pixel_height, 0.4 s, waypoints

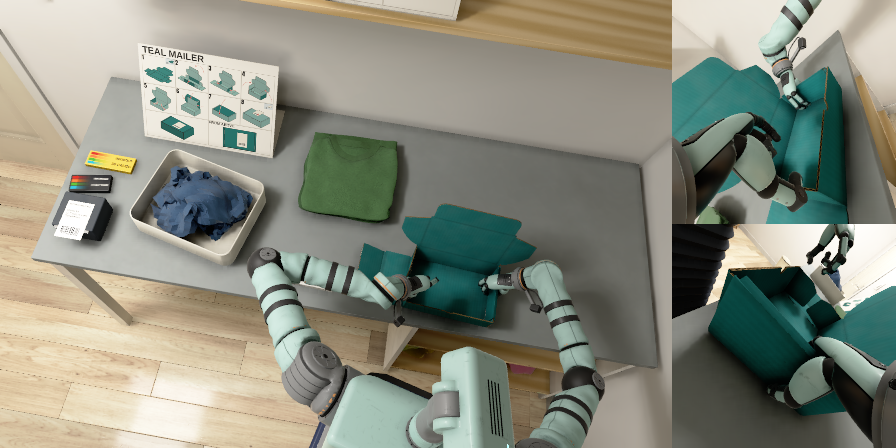R 520 1483 499, 1 100 0, -97 1 25, 6, tips 14 26 104, 17 43 104, 3 46 104. L 299 1399 471, 18 98 11, -87 21 -44, 32, tips 13 -9 91, 13 -70 92, 5 -37 63. Base. Camera 1496, 5 90 43, 100 -5 0

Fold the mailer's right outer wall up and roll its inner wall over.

R488292007500500500495t501509498i500496499m500500500 L413271105493527515499t500500500m500500500 B500500500
